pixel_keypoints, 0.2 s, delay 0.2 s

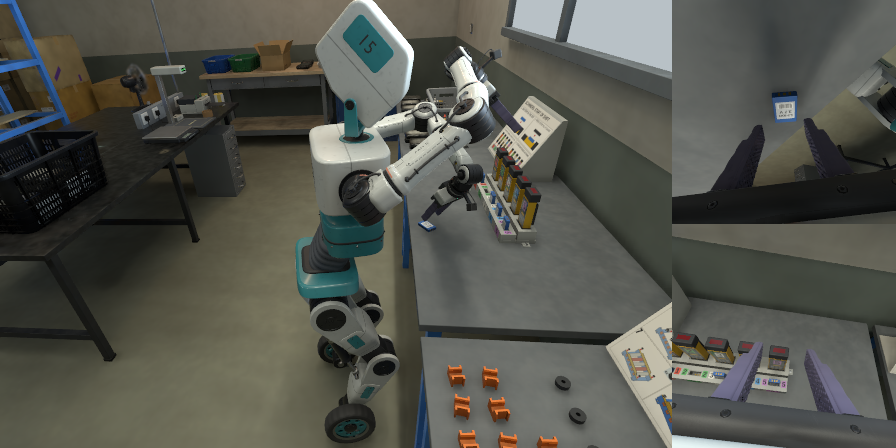R 536 -304 1112, 74 61 28, -12 53 -84, 59. L 356 -36 1360, -24 46 85, -84 34 -42, 56. Base. Camera 1595, -6 -85 -53

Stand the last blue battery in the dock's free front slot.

R650308501 L609464500585493501600483501 B500500500
